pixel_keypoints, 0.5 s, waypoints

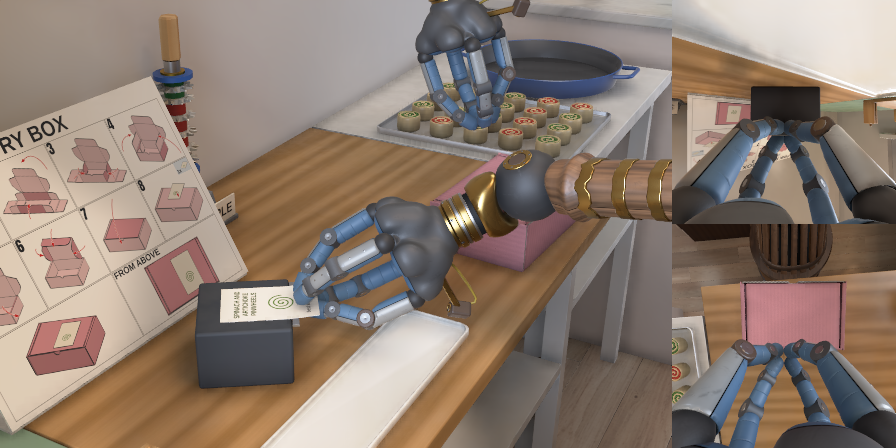R 218 -164 1444, 29 93 23, -95 31 -8, 10, tips 0 -15 179, 14 0 178, 0 15 179, -15 0 179. L -27 85 1128, -88 46 13, 40 86 -33, 7, tips 0 12 178, 12 0 179, -1 -14 179, -14 -2 179. Base. Camera 647, -1 -90 -43

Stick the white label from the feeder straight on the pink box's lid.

R622222500650333500634340500t500500500i500500500m500500500r500500500 L561515492474597493467574491t500491496i485500491m501515492r517501490 B500500500
